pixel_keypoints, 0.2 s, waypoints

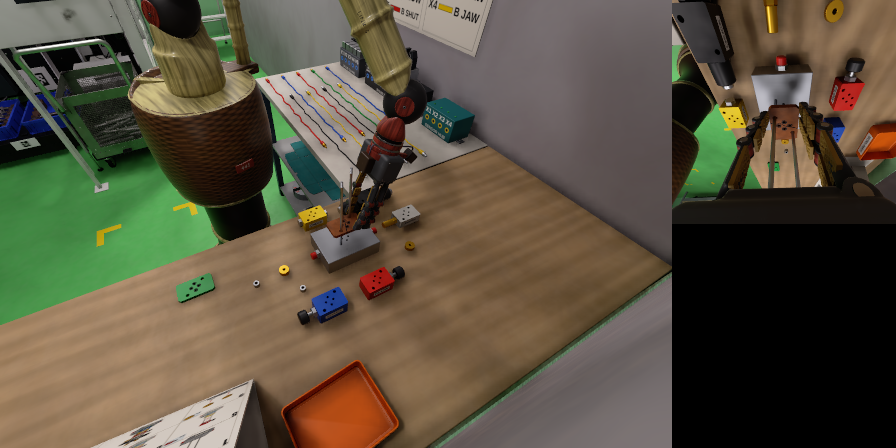R 51 -24 738, -29 75 59, 47 65 -60, 49. Base. Camera 650, 0 -67 -74

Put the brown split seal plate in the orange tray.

R539399455514455456527477463
